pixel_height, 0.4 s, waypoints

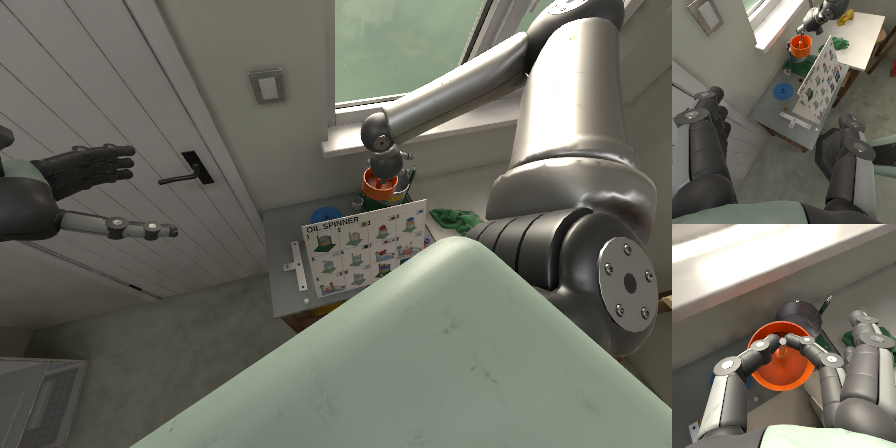R 161 502 569, 20 65 73, 98 -8 -20, 3, tips 0 -13 144, 23 79 145, 0 8 146, -23 82 144. L -291 256 220, 53 58 61, 65 18 -74, 126, tips 0 76 145, 23 -74 147, 0 -74 147, -23 -74 147. Base. Camera 842, 0 84 55, 100 0 0

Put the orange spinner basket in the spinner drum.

R406154326501508500497t500514493i500500500m500477487r500500500 L141194586500500500500 B500500500
